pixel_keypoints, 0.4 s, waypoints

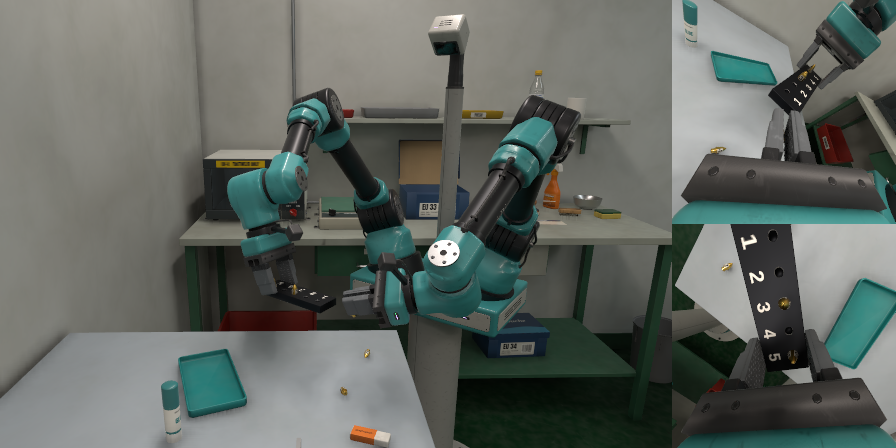R -115 120 982, 26 96 5, -60 20 -78, 50. L 29 145 903, -94 18 29, 13 -59 79, 6. Camera 526, 1 -97 -25

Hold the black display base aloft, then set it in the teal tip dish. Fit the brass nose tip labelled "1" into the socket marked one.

R426502502453581497432593504 L571614498508585487506592490
